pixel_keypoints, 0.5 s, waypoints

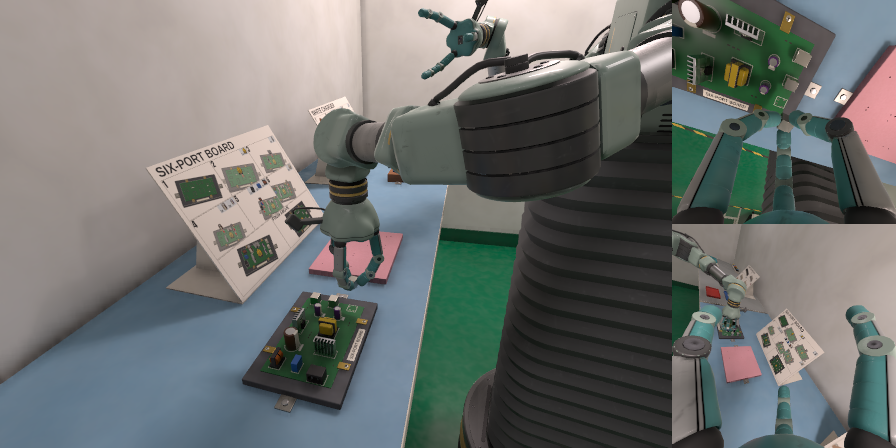R 249 -442 869, -78 37 -51, -61 -24 75, 142, tips 0 -82 147, 71 41 147, -71 41 147. L 28 95 618, 6 91 42, -56 -32 77, 13, tips 0 15 146, 11 -6 146, -13 -8 147. Base. Camera 420, -6 -91 -42

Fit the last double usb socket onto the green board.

R629222500630221500575235500t500500500 L511505504510595495518602513t500494497i498502499m506507496 B500500500
